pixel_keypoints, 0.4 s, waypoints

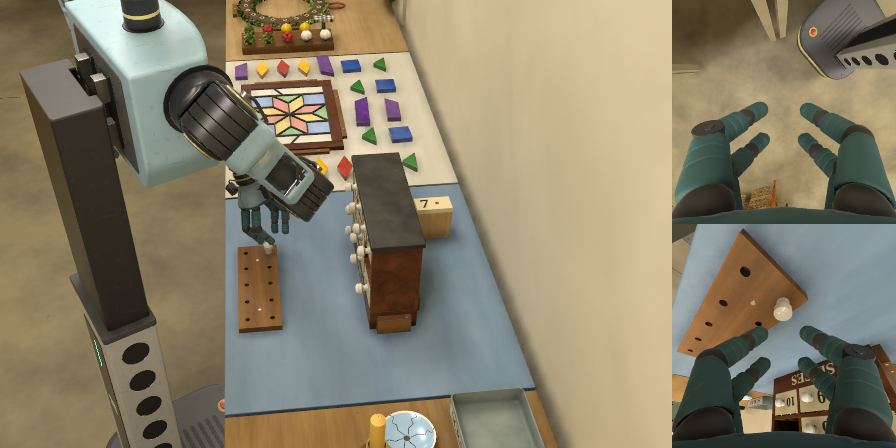R -143 21 1755, 33 87 37, 63 -49 60, 30, tips 18 -23 131, 19 23 131, -19 23 131, -19 -23 131. L -509 -186 1909, 10 78 61, -24 62 -75, 30, tips 18 23 131, 19 -23 131, -19 -23 131, -19 23 131. Base. Camera 1215, 0 -77 -64

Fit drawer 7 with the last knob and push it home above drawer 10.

R417457510431533511442519508t500506500i500494500m500496501r500504501 L278321500286394499297376502i500500500m500500500r500500500 B500500500
